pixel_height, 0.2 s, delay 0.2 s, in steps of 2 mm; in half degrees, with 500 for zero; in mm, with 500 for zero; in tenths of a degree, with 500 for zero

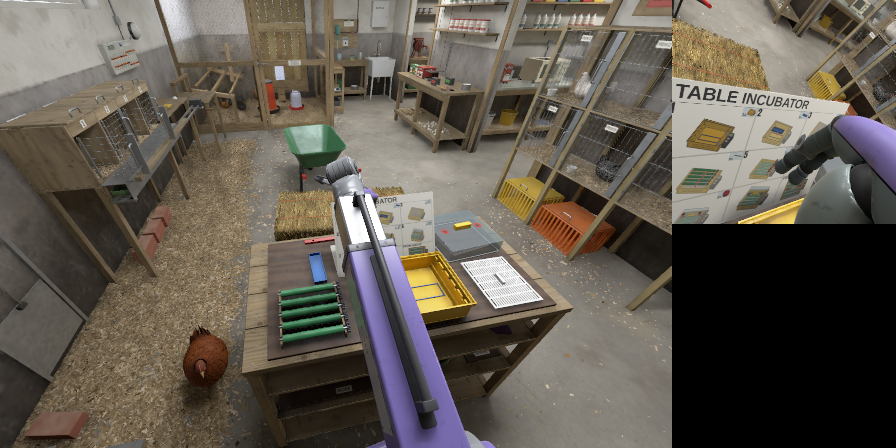R 70 509 693, 0 100 0, 59 0 81, 58, tips 15 11 122, 24 84 123, 6 84 123, -9 31 78, -18 32 70. Base. Camera 1696, 0 62 79, 100 0 0

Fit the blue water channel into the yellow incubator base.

R337227556500536500501t500499500i500501500m500501500r500500500l500500500 B500500500
